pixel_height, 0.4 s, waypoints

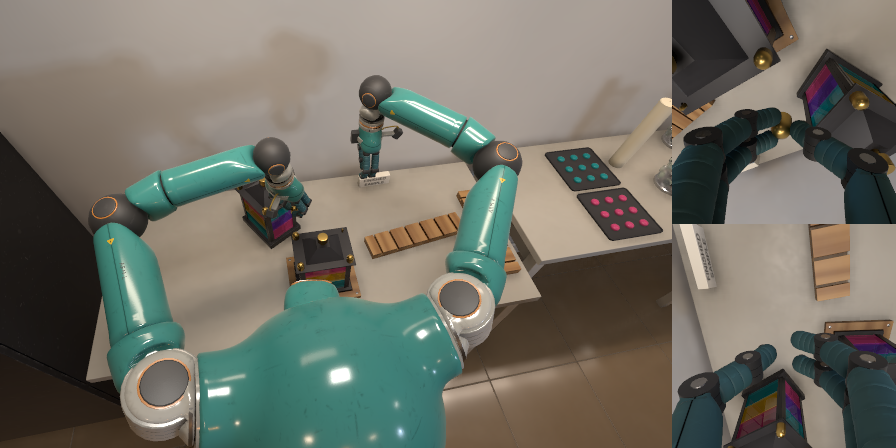R 98 708 711, -1 100 0, 21 0 -98, 12, tips 0 -15 145, 12 14 146, -12 14 146. L -88 724 584, 9 97 24, -93 0 37, 8, tips 0 13 145, 12 -10 145, -12 -12 147. Base. Camera 953, 2 80 59, 100 -3 0

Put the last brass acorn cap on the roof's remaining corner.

R364168245500500500501t500500500i500500500m500500500 L329208238500508500492t500494498i500501499m500508497 B500500500
